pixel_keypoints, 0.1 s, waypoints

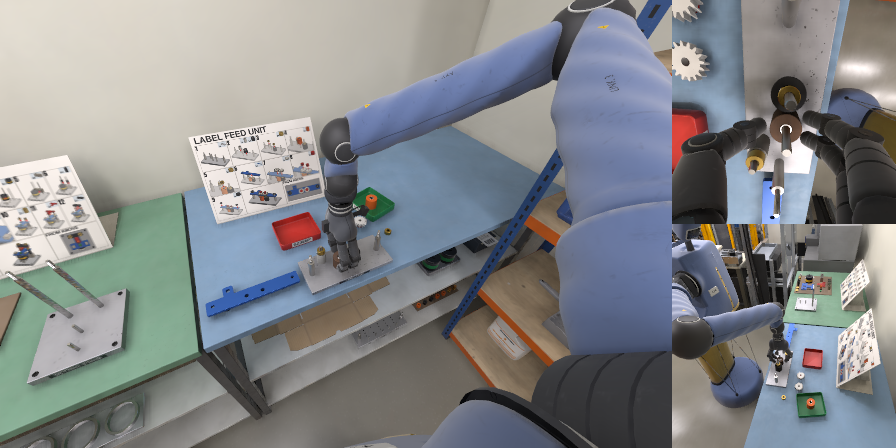R 11 91 788, 0 72 69, 44 62 -65, 46, tips 0 -35 177, 15 34 178, -15 34 178. Base. Camera 673, 0 -72 -70

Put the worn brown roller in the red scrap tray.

R503502504500539492506553514t500514498i500488498m500488499 B500500500
